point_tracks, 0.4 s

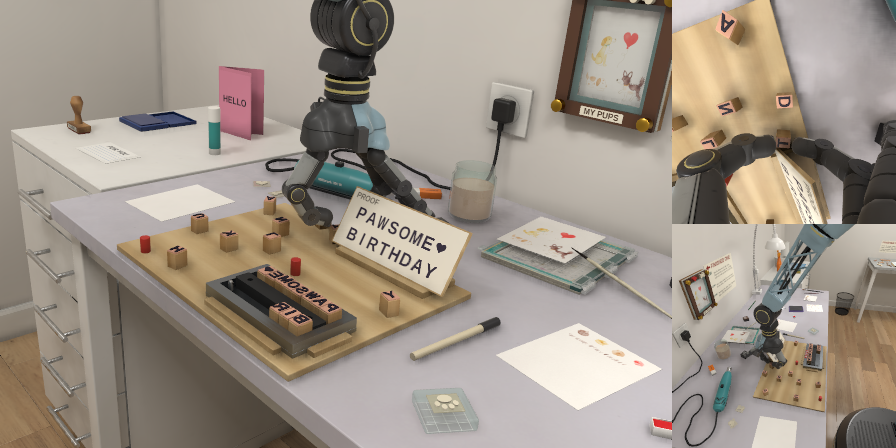R 3 -3 960, -6 92 38, 93 -9 36, 18, tips 0 -22 158, 30 124 157, 0 20 160, -30 124 157. Base. Camera 399, 5 -92 -38
0: (342.6, 138.5, 0.914)
1: (324.5, 221.7, 0.953)
2: (349.5, 219.4, 0.967)
3: (0.000, -0.022, 0.158)
4: (0.030, 0.124, 0.157)
5: (0.000, 0.020, 0.160)
6: (-0.030, 0.124, 0.157)
base: (0.000, 0.000, 0.000)

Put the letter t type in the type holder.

0: (343.5, 142.4, 0.911)
1: (325.4, 225.6, 0.951)
2: (350.5, 223.2, 0.964)
4: (0.030, 0.125, 0.157)
5: (0.000, 0.019, 0.160)
